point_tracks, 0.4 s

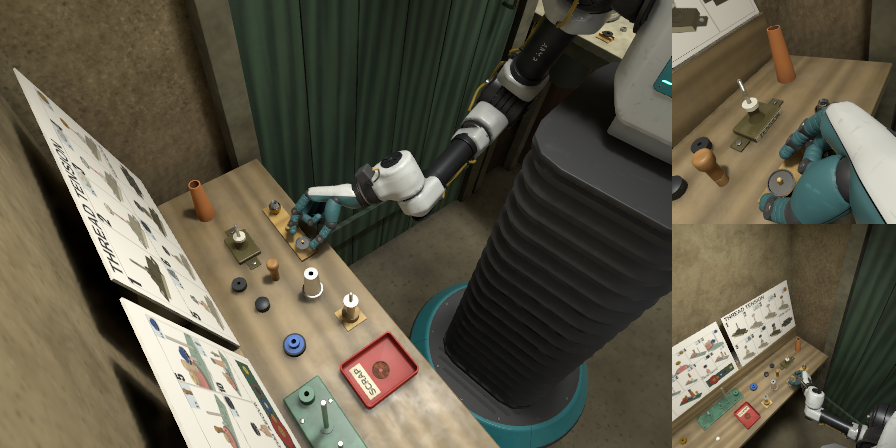R -63 23 892, -48 86 17, -77 -51 39, 23, tips 15 21 125, 15 74 126, 7 44 74, -10 40 66, -22 39 59. Base. Camera 774, -1 -59 -80
0: (332.4, 181.2, 0.872)
1: (311.5, 240.3, 0.884)
2: (295.2, 228.9, 0.901)
3: (0.015, 0.021, 0.125)
4: (0.015, 0.074, 0.126)
5: (0.007, 0.044, 0.074)
6: (-0.010, 0.040, 0.066)
7: (-0.022, 0.039, 0.059)
base: (0.000, 0.000, 0.000)

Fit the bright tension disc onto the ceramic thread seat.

0: (332.7, 186.2, 0.884)
1: (312.2, 244.4, 0.897)
2: (296.1, 233.2, 0.914)
6: (-0.010, 0.040, 0.065)
7: (-0.021, 0.039, 0.059)
